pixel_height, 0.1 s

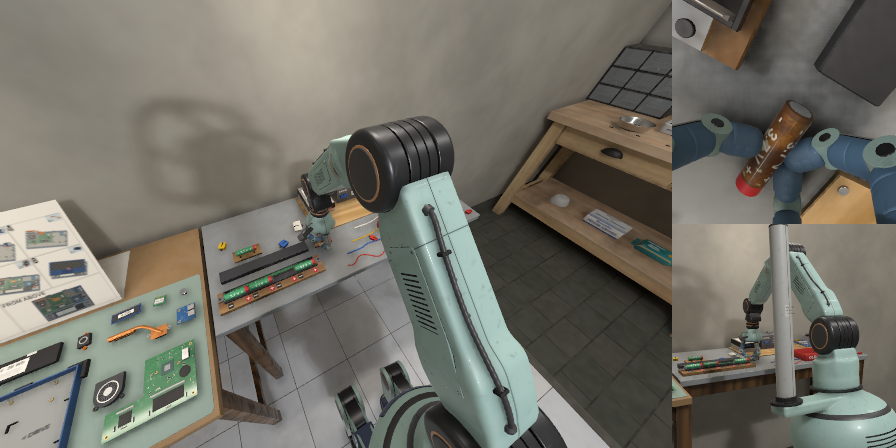R -50 621 489, 0 100 0, -45 0 89, 10, tips 0 -22 133, 4 6 133, -6 6 132. Camera 625, 0 73 68, 100 0 0

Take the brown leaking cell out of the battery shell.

R321241002500500500490t500509495i494493493m506495494
